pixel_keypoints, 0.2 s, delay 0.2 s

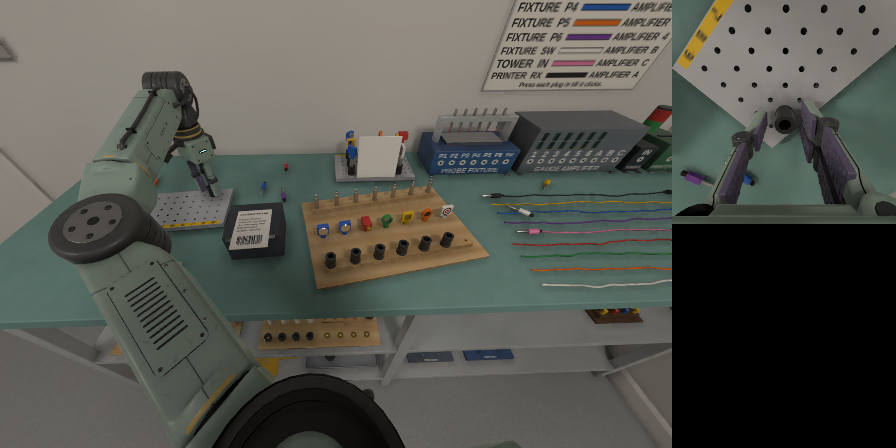R -350 -105 684, 0 71 70, -79 -43 44, 38. Base. Camera 451, 0 -71 -70

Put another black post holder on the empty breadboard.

R363354421386428429374416434
